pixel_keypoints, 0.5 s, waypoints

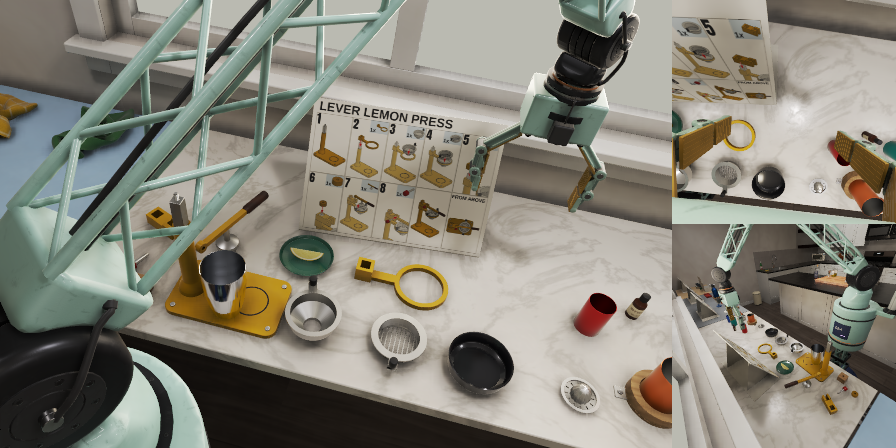R 368 -54 1032, -8 70 71, 97 22 -11, 176. Base. Camera 879, 8 -70 -71

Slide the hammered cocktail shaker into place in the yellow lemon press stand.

R706386500633441500735475499 B500647501
